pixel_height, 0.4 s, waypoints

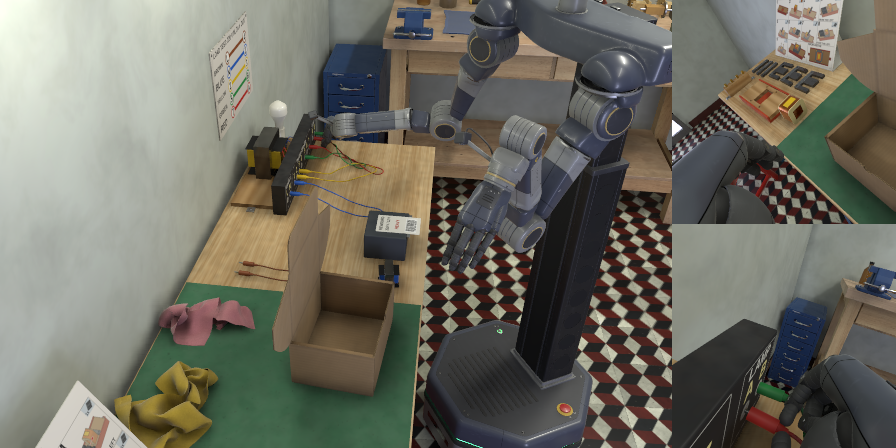R -53 1059 2003, -38 87 31, 15 -27 95, 1, tips 18 33 106, 19 53 108, 7 43 74, -10 40 66, -21 39 59. L 234 783 1043, -19 98 11, 50 0 86, 96, tips 15 12 123, 21 -106 124, 4 -106 125, -13 -107 122, -28 -104 102. Base. Camera 1089, -1 57 82, 100 1 0

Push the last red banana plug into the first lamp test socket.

R322140030500500500499t501512496i502491495m500500495r500500495l501501495 L459244306 B500500500
